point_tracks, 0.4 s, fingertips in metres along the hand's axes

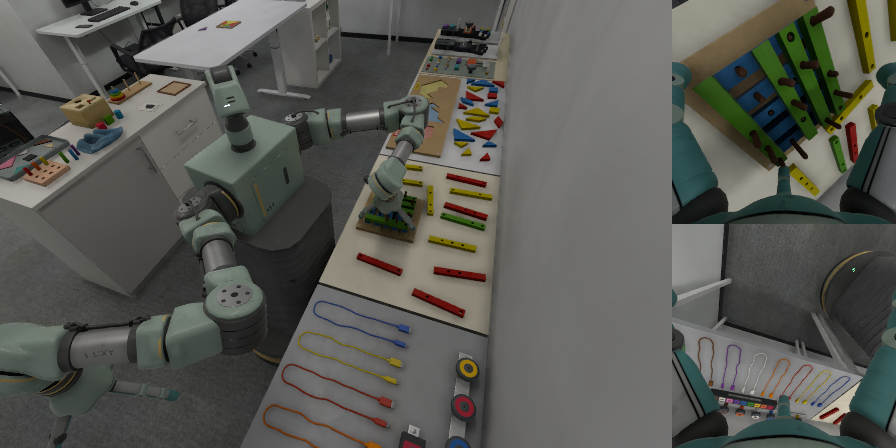R -410 331 593, 5 65 75, 49 -67 55, 142, tips 0 -108 127, 96 55 129, -96 55 129. L 184 -52 1065, 22 26 94, 28 -94 19, 142, tips 0 101 134, 88 -50 134, -88 -51 134. Base. Camera 838, -5 -66 -75
0: (75.3, 380.2, 0.502)
1: (77.9, 443.0, 0.548)
2: (153.2, 358.6, 0.637)
3 thumb: (0.000, -0.108, 0.127)
4 index: (0.096, 0.055, 0.129)
5 middle: (-0.096, 0.055, 0.129)
10: (387.0, 195.8, 0.952)
11: (394.9, 186.0, 1.081)
12: (383.2, 230.3, 1.049)
13 thumb: (0.000, 0.101, 0.134)
14 index: (0.088, -0.050, 0.134)
15 middle: (-0.088, -0.051, 0.134)
base: (0.000, 0.000, 0.000)

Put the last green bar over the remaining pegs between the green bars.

0: (75.4, 380.1, 0.502)
1: (77.9, 442.9, 0.548)
2: (153.2, 358.6, 0.637)
3 thumb: (0.000, -0.109, 0.127)
4 index: (0.096, 0.055, 0.128)
5 middle: (-0.096, 0.055, 0.128)
10: (390.6, 183.9, 0.916)
11: (398.3, 175.2, 1.044)
12: (386.4, 220.8, 1.013)
14 index: (0.089, -0.051, 0.133)
15 middle: (-0.087, -0.051, 0.134)
